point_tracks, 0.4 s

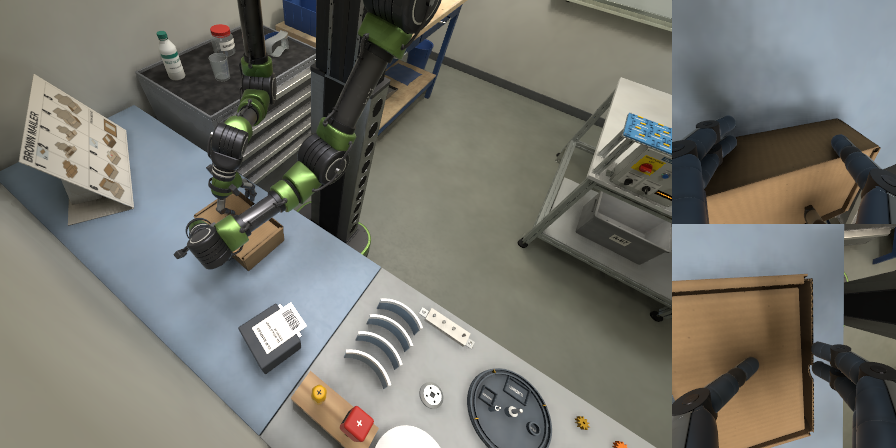R -297 -62 951, 6 43 90, 64 -71 30, 55, tips 0 -35 145, 12 37 146, -12 37 147. L -368 59 915, -17 26 95, -64 -76 10, 101, tips 0 60 146, 12 -59 147, -12 -58 147. Base. Camera 1711, 7 -57 -82
0: (224.2, 181.7, 0.844)
1: (230.2, 211.6, 0.940)
2: (248.0, 194.8, 0.963)
3: (0.000, -0.035, 0.145)
4: (0.012, 0.037, 0.146)
5: (-0.012, 0.037, 0.147)
10: (201.9, 233.6, 0.801)
11: (199.7, 227.3, 0.921)
12: (224.0, 258.6, 0.909)
13: (0.000, 0.060, 0.146)
14: (0.012, -0.059, 0.147)
15: (-0.012, -0.058, 0.147)
base: (0.000, 0.000, 0.000)

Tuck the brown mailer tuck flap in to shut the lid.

0: (222.9, 178.2, 0.831)
1: (228.1, 209.9, 0.927)
2: (248.4, 190.8, 0.952)
3: (0.000, -0.045, 0.146)
5: (-0.012, 0.038, 0.147)
10: (197.8, 231.8, 0.784)
11: (197.6, 227.5, 0.903)
12: (219.3, 255.6, 0.892)
13: (0.000, 0.050, 0.146)
14: (0.012, -0.049, 0.147)
15: (-0.012, -0.049, 0.147)
